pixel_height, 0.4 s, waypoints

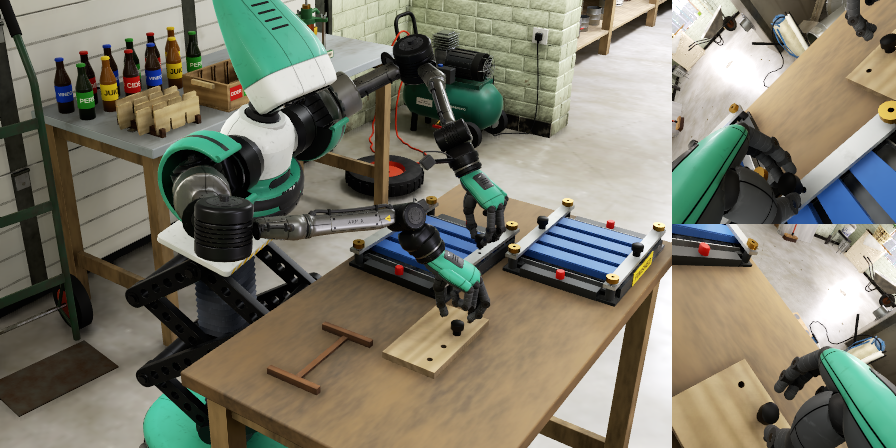R 224 876 1363, 0 100 1, 98 0 -19, 35, tips 15 22 125, 24 72 125, 7 71 125, -10 40 66, -21 39 60. L 304 855 1623, 0 100 0, -69 0 73, 17, tips 15 -31 124, 24 -63 125, 6 -62 125, -10 -43 56, -22 -42 51. Base. Camera 940, 0 45 89, 100 0 0

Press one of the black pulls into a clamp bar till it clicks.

R457313059499500500501t500500500i500500500m500500500r500500499l500500500 L479237081499499501485t502481494i498511496m499508496r500500500l500500500 B500500500
